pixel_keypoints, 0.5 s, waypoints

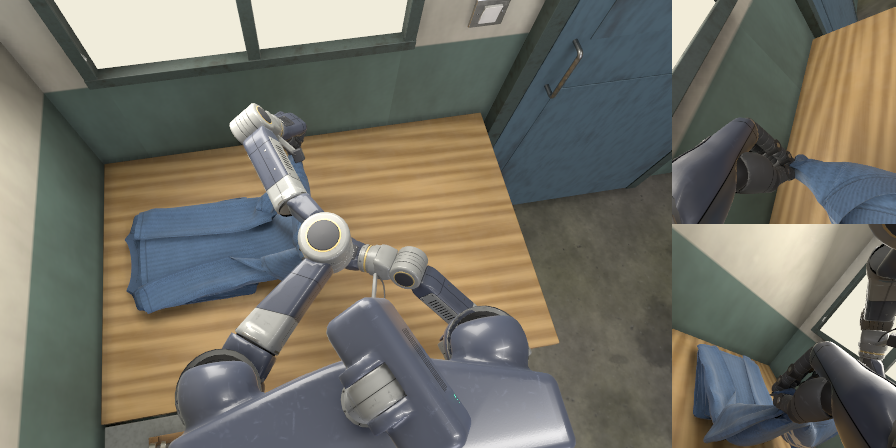R -59 77 1114, -58 13 81, -75 -48 -46, 1, tips 14 41 124, 22 53 127, 5 60 123, -12 56 120, -27 53 109. L -110 -184 1211, -11 40 91, -61 69 -38, 0, tips 15 -44 125, 23 -53 127, 6 -46 125, -13 -47 122, -27 -49 110. Base. Camera 1314, 2 -39 -92

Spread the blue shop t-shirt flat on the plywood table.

R501543499473552498468548501t506537479i497475487m500494497r500499500l500500500 L453345500449392500454384500t506461478i495526487m499510494r500500500l500499500 B500478500
